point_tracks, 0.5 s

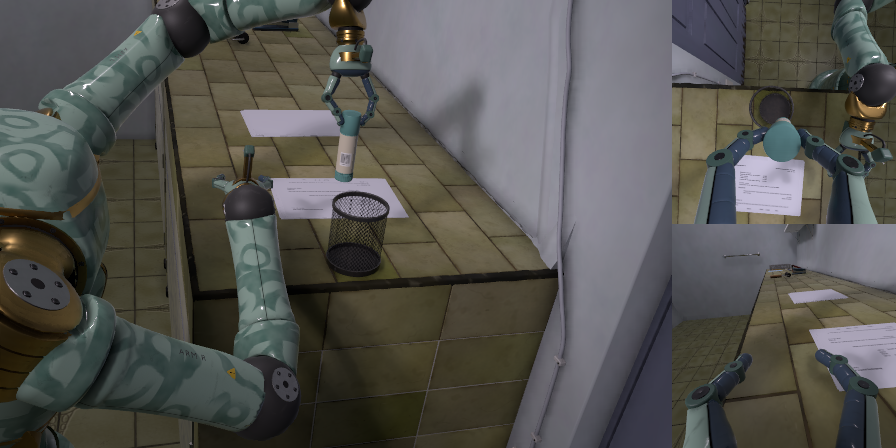R -143 -69 1016, -19 -30 93, 98 1 20, 49, tips 0 -30 96, 0 30 97. L 20 -142 902, 1 99 14, -97 4 -25, 19, tips 0 14 95, 0 -16 96. Camera 527, 11 -87 -48
0: (246.1, 198.7, 0.904)
1: (218.1, 177.0, 1.009)
2: (264.1, 178.1, 1.023)
3: (0.000, -0.030, 0.096)
4: (0.000, 0.030, 0.097)
10: (349.6, 26.7, 0.885)
11: (336.1, 118.3, 0.897)
12: (363.5, 118.2, 0.907)
13: (0.000, 0.014, 0.095)
14: (0.000, -0.016, 0.096)

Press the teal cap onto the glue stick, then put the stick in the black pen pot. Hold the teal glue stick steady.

0: (246.0, 198.6, 0.904)
1: (218.0, 176.9, 1.009)
2: (263.9, 178.0, 1.023)
3: (0.000, -0.031, 0.096)
10: (368.2, 41.9, 0.871)
11: (360.0, 134.7, 0.885)
12: (377.0, 134.5, 0.891)
13: (0.000, -0.013, 0.078)
14: (0.000, 0.022, 0.066)
